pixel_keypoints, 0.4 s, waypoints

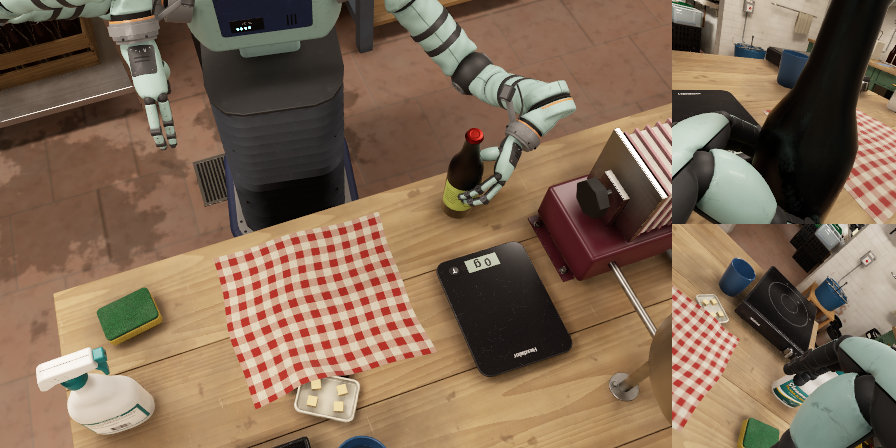R -245 -159 938, 3 49 87, 16 86 -48, 81, tips 13 -10 103, 18 89 104, 3 90 105. L 228 -80 1163, -85 30 44, -6 -87 48, 55, tips 12 -8 106, 18 -75 107, 4 -76 105. Base. Camera 1073, -3 -49 -87

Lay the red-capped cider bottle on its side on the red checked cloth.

R308248500331297500333377500 L688396500621410497627452503t502467493i500522499m500509499 B500500500
